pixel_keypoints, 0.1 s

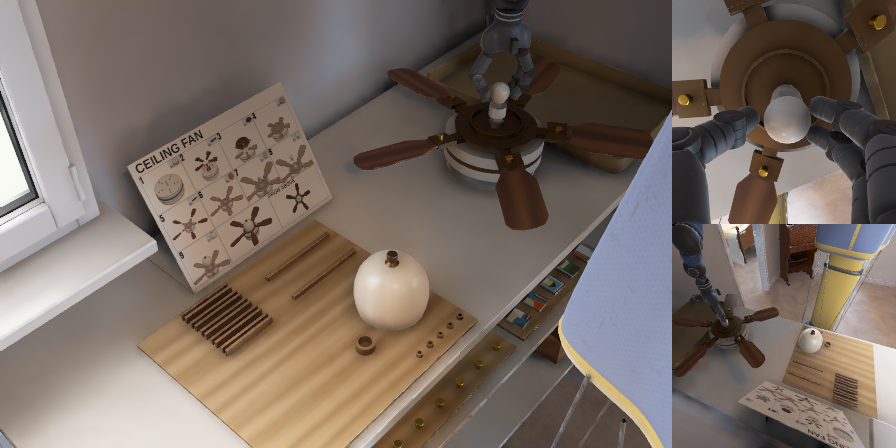R 377 -310 1810, 3 74 67, 97 -19 17, 46, tips 0 -35 177, 15 34 178, -15 34 179. Base. Camera 1996, -3 -75 -66

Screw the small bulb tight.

R668230500653306495670293504t500500500i500500500m500500500 B500500500
